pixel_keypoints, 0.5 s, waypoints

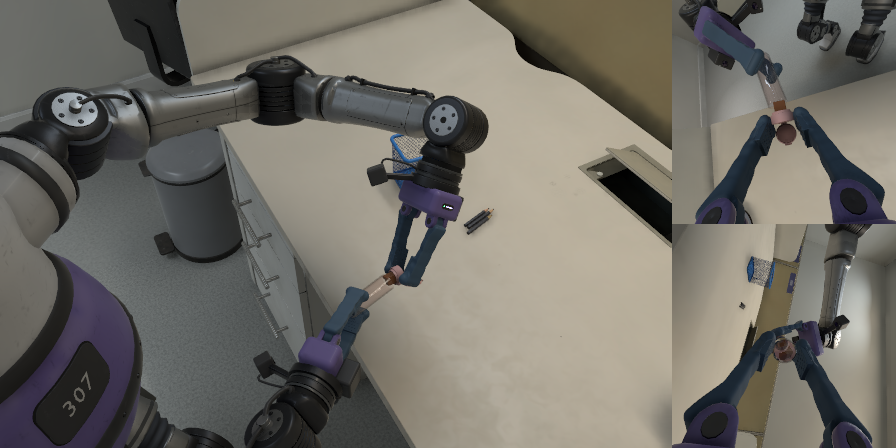R 26 111 914, 41 -67 62, -5 -70 -71, 23. L 94 64 948, -32 94 14, -43 -28 86, 25. Camera 1643, -6 -70 -71

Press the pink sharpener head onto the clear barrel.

R480731500519630491518616509 L591446499562566487571573510
